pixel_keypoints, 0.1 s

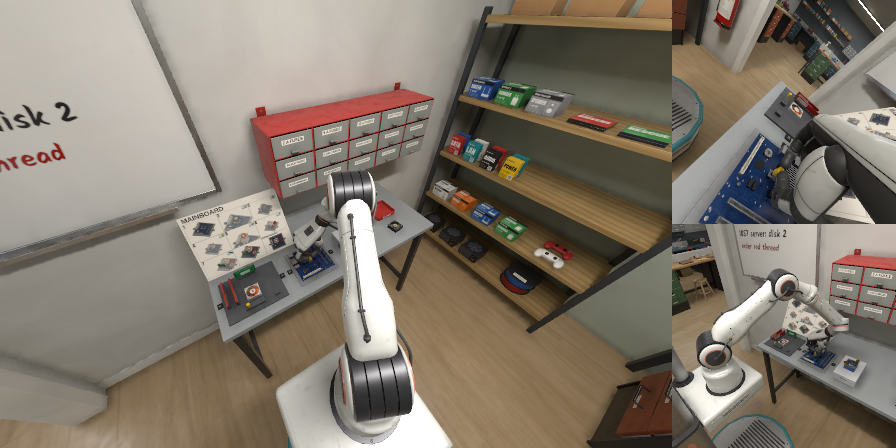R -123 155 1035, -5 66 74, -84 37 -39, 0, tips 25 52 155, 26 79 157, 9 64 89, -14 61 80, -31 59 72. Base. Camera 881, 0 -72 -70

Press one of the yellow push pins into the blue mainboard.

R472525500t501505498i501494497m500499500r500500500l501500500 B500500500
